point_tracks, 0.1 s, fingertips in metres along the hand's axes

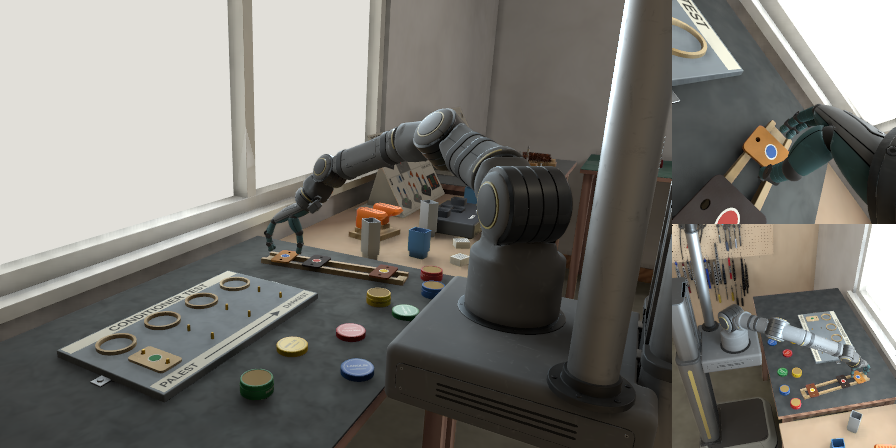R -119 55 1275, -2 96 28, -95 -11 29, 56, tips 13 5 105, 18 74 106, 3 73 106. Base. Camera 453, 2 -96 -28
0: (283.8, 196.9, 1.241)
1: (299.1, 248.6, 1.264)
2: (269.3, 244.7, 1.286)
3 thumb: (0.013, 0.005, 0.105)
4 index: (0.018, 0.074, 0.106)
5 middle: (0.003, 0.073, 0.106)
base: (0.000, 0.000, 0.000)

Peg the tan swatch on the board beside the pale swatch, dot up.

0: (283.7, 203.3, 1.245)
1: (299.1, 254.7, 1.268)
2: (269.2, 250.8, 1.290)
3 thumb: (0.013, 0.004, 0.105)
4 index: (0.018, 0.073, 0.106)
5 middle: (0.004, 0.074, 0.106)
